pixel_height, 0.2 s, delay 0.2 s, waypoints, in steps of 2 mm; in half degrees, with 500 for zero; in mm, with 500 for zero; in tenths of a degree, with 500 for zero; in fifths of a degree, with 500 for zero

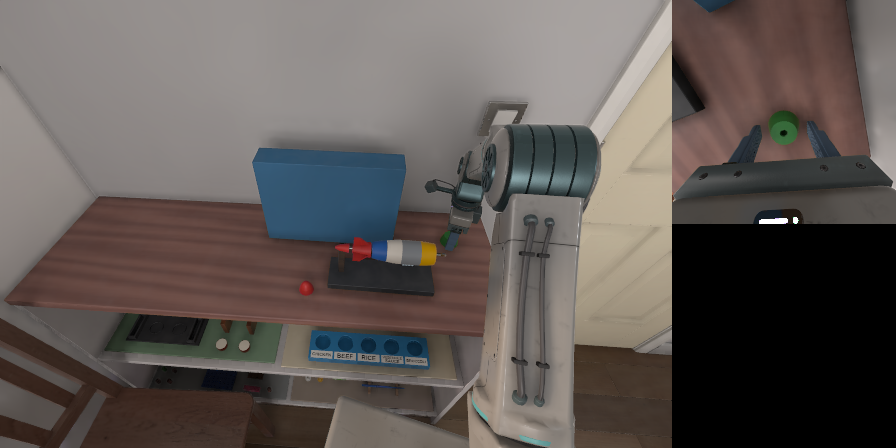R 313 630 566, 0 100 0, 35 0 94, 65. Base. Head 17 46. Camera 1493, 0 72 70, 100 0 0

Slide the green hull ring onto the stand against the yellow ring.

R449237428500500500497 B501500500
